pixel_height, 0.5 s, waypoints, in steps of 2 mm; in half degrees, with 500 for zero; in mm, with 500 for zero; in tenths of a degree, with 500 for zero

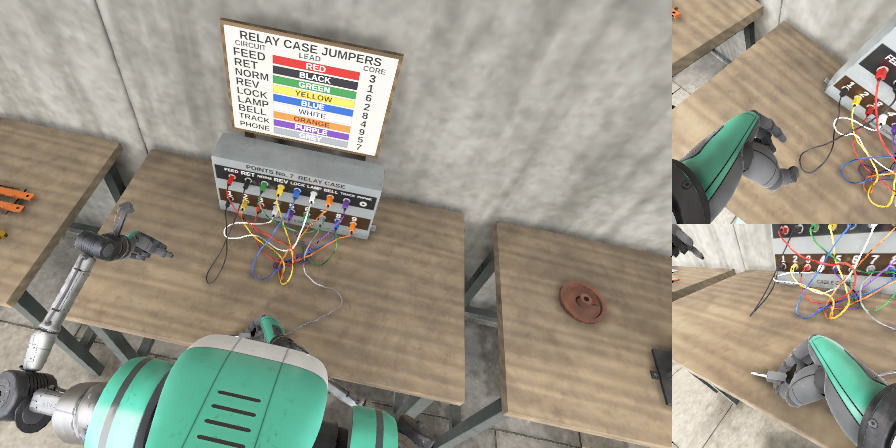R -124 1190 463, -64 77 3, 5 0 100, 3, tips 15 34 124, 16 58 125, 7 45 65, -9 40 58, -21 40 52. L -360 1032 633, 73 67 10, 54 -48 -69, 27, tips 15 -18 124, 15 -76 125, 6 -43 74, -10 -40 66, -22 -39 59. Base. Camera 2055, 8 80 59, 99 -11 0

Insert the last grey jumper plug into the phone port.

R247331443499502500497t502518493i503482493m500500497r499502498l500501499 L164249511500500500499t500500500i500500499m500500499r500500500l500500500
